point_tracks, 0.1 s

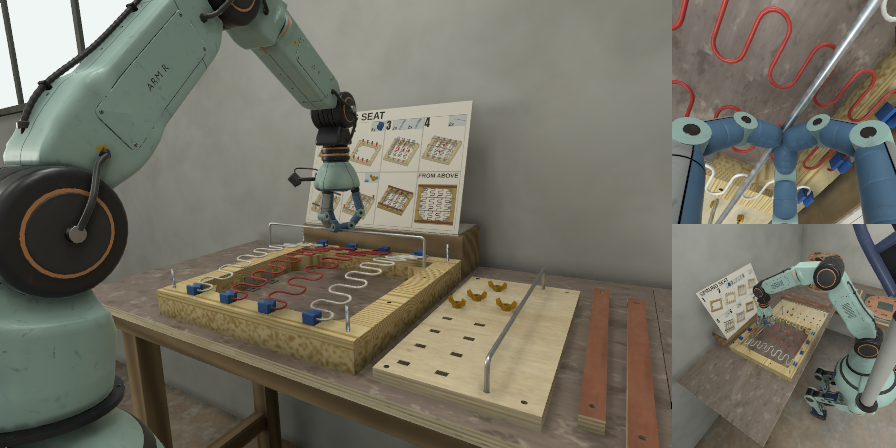R 6 16 902, 4 98 18, 56 -17 81, 0, tips 0 -11 132, 6 5 132, -5 4 132. Base. Camera 283, -4 -98 -18
0: (335.5, 174.5, 0.881)
1: (335.3, 231.3, 0.894)
2: (340.5, 229.6, 0.911)
3: (0.000, -0.011, 0.132)
4: (0.006, 0.005, 0.132)
5: (-0.005, 0.004, 0.132)
base: (0.000, 0.000, 0.000)

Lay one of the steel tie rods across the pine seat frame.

0: (334.0, 180.7, 0.875)
1: (334.5, 237.9, 0.890)
2: (342.2, 234.3, 0.914)
3: (0.000, 0.005, 0.120)
4: (-0.014, -0.008, 0.111)
5: (0.015, -0.009, 0.111)
